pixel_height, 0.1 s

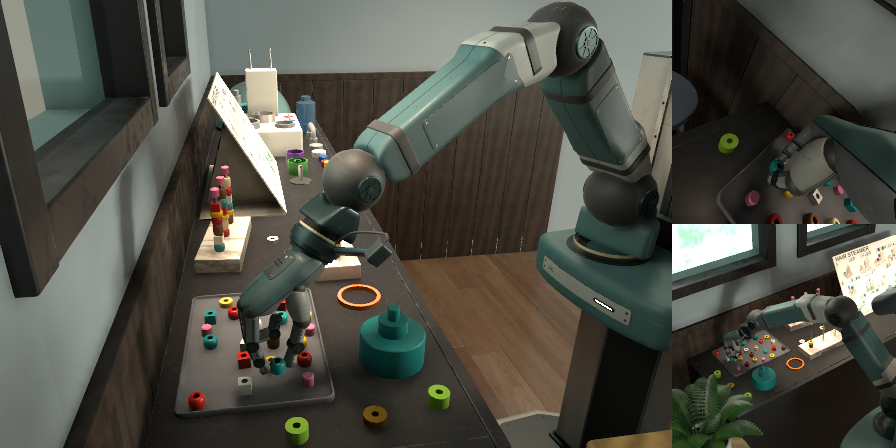R -71 408 539, 4 99 -10, -93 0 -37, 6, tips 15 32 125, 15 63 126, 6 44 68. Base. Camera 454, 0 39 92, 100 0 0

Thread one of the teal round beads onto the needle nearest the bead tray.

R285326069500505500494t500506499i501494499m500500498
